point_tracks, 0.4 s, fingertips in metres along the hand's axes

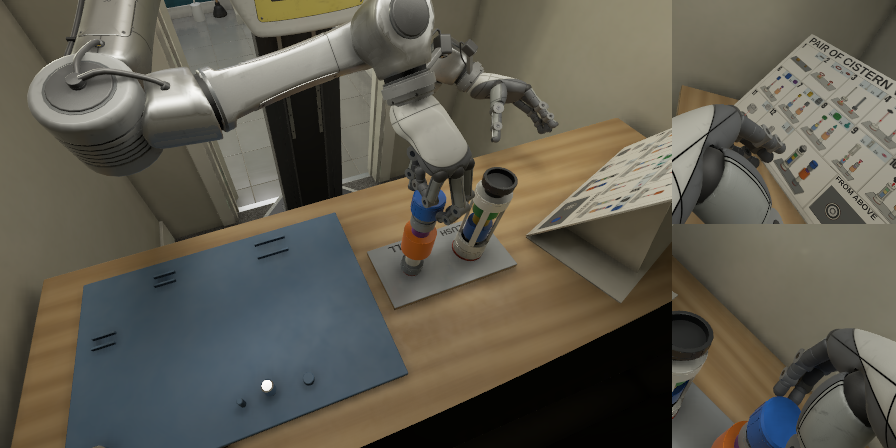R 140 -41 514, 3 61 79, 52 67 -54, 52, tips 13 17 134, 26 85 136, 7 85 135, -11 44 71. L 392 -198 728, 25 95 -17, -96 23 -13, 104, tips 9 10 133, 25 -112 135, 6 -113 135, -11 -113 131. Base. Camera 600, -3 -61 -79
0: (449.1, 128.0, 0.419)
1: (414.5, 180.6, 0.533)
2: (446.8, 211.1, 0.495)
3 thumb: (0.013, 0.017, 0.134)
4 index: (0.026, 0.085, 0.136)
5 middle: (0.007, 0.085, 0.135)
6 ring: (-0.011, 0.044, 0.071)
10: (503.6, 77.7, 0.749)
11: (495.8, 134.0, 0.720)
12: (548.7, 122.7, 0.736)
13 thumb: (0.009, 0.010, 0.133)
14 index: (0.025, -0.112, 0.135)
15 middle: (0.006, -0.113, 0.135)
16 ring: (-0.011, -0.113, 0.131)
base: (0.000, 0.000, 0.000)

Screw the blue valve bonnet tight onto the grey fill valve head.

0: (447.2, 128.5, 0.418)
1: (404.4, 192.4, 0.519)
2: (454.0, 199.4, 0.507)
10: (503.3, 77.5, 0.748)
11: (495.5, 133.9, 0.719)
12: (548.4, 122.6, 0.736)
15 middle: (0.007, -0.113, 0.135)
